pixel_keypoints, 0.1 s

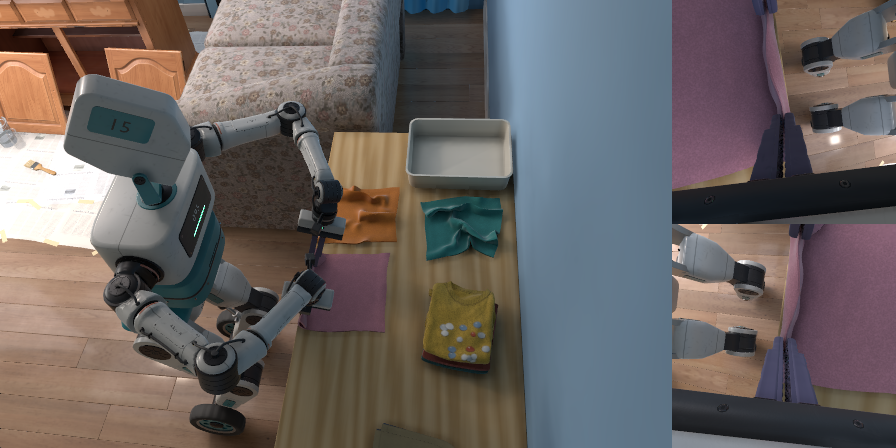R -87 232 1658, -10 33 94, 98 19 3, 4. L -66 109 1748, -18 75 63, -98 -21 -4, 4. Base. Camera 1493, -11 -60 -79

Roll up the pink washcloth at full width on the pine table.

R477612501466622500471625501 L489510503475553501480555502 B500500500
